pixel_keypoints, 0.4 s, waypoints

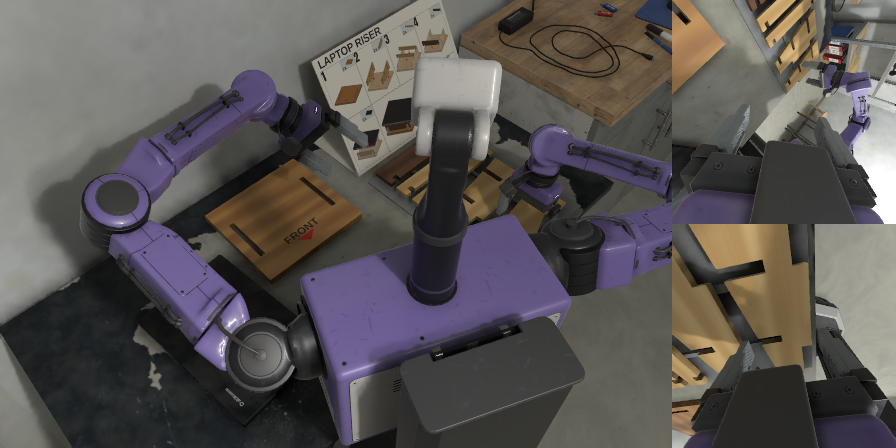R 403 -7 1344, -6 70 71, 67 56 -49, 94. L 14 -135 1193, 75 43 50, 66 -46 -59, 94. Base. Camera 1113, -4 -63 -77

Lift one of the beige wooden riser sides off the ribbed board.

R696449521 B500500500
